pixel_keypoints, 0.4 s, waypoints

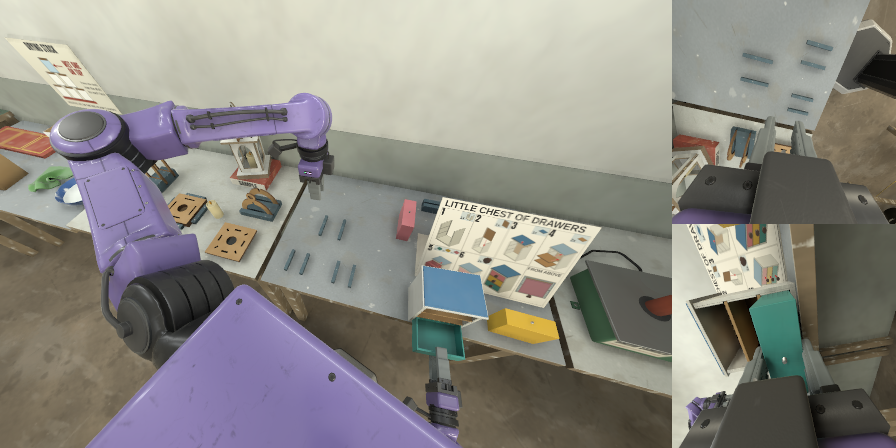R 291 372 641, 18 -78 60, -1 61 79, 45. L -51 -90 611, 0 58 82, -21 80 -56, 24. Base. Camera 772, 0 -58 -81

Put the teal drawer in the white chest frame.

R603743539602667545596672524 L477395500 B500500500
